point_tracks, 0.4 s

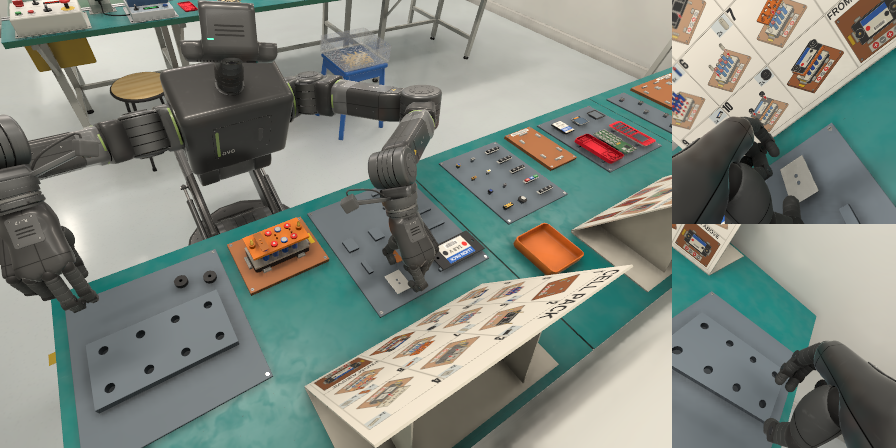R -386 93 550, -4 66 75, 51 66 -55, 38, tips 15 20 125, 24 74 125, 6 73 125, -10 40 66, -21 39 59. L 132 103 729, -5 66 75, -50 -66 55, 30, tips 16 -16 107, 16 -78 107, 6 -44 74, -10 -40 66, -21 -39 60. Base. Camera 639, 5 -66 -75
0: (36.9, 233.2, 0.460)
1: (79.8, 269.8, 0.566)
2: (84.4, 298.4, 0.533)
3: (0.015, 0.020, 0.125)
4: (0.024, 0.074, 0.125)
5: (0.006, 0.073, 0.125)
6: (-0.010, 0.040, 0.066)
7: (-0.021, 0.039, 0.059)
10: (412.3, 236.6, 0.639)
11: (392.7, 265.0, 0.743)
12: (407.5, 283.3, 0.715)
13: (0.016, -0.016, 0.107)
14: (0.016, -0.078, 0.107)
15: (0.006, -0.044, 0.074)
16: (-0.010, -0.040, 0.066)
17: (-0.021, -0.039, 0.060)
base: (0.000, 0.000, 0.000)

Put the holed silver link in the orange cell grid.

0: (37.1, 233.6, 0.460)
1: (79.9, 270.1, 0.566)
2: (84.5, 298.7, 0.534)
3: (0.015, 0.020, 0.124)
5: (0.006, 0.074, 0.125)
6: (-0.010, 0.040, 0.067)
10: (410.7, 240.5, 0.646)
11: (391.4, 267.9, 0.750)
12: (406.3, 286.4, 0.723)
15: (0.006, -0.044, 0.073)
